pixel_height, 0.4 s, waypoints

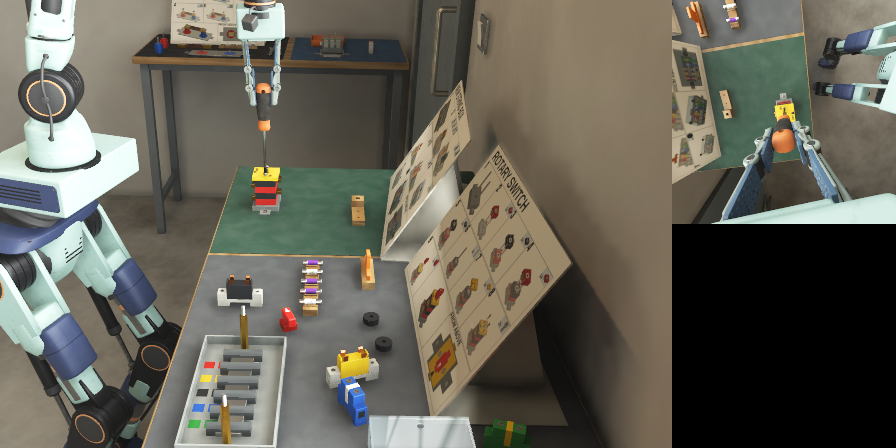R -145 413 1429, 1 100 3, -99 2 -12, 31. Base. Camera 681, 1 45 89, 100 -2 0

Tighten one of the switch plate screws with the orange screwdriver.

R262094265500533501491 B500501500
